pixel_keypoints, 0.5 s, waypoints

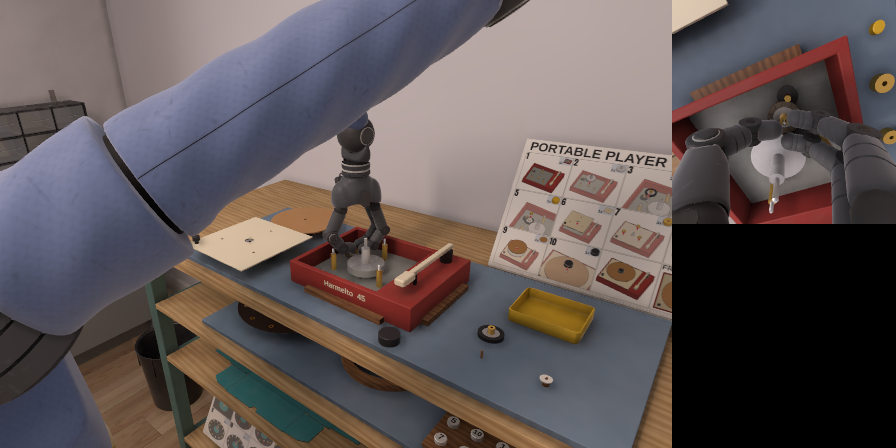R 46 60 1037, 2 92 39, 91 -18 37, 1, tips 0 -14 159, 15 13 161, -15 7 158. Base. Camera 506, -3 -92 -39

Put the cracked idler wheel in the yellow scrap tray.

R519453494516529496523528493t500504498i500496498m500499500 B500501500
